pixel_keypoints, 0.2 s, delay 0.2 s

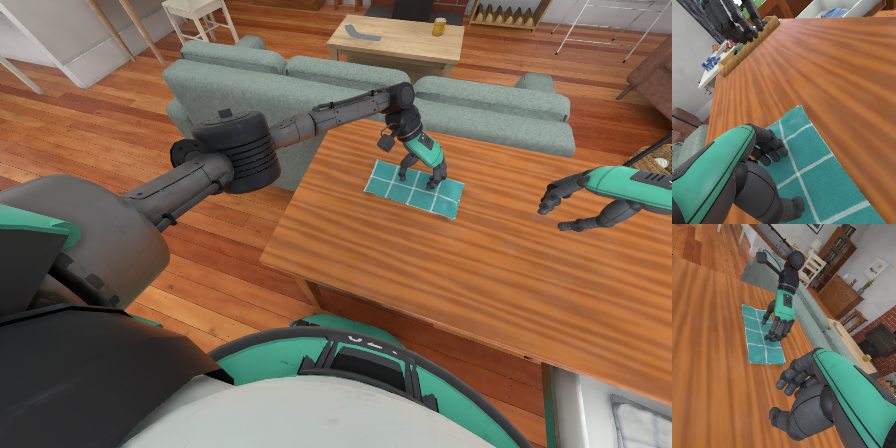R 402 -14 407, -6 43 90, -51 -79 34, 23, tips 15 28 124, 21 66 126, 4 66 126, -12 66 121, -27 68 110. L 215 -114 599, 3 49 87, -92 -33 22, 56, tips 15 -11 124, 21 -82 125, 4 -82 125, -13 -83 121, -28 -84 109. Base. Head 15 54. Camera 1277, -3 -48 -87

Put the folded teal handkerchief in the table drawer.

R803425500730503498708471502t500499500i500501500m500500500l500500500 L593384505566431503591441506t500500500i500500500m500500500r500500500l500500500 B500500500
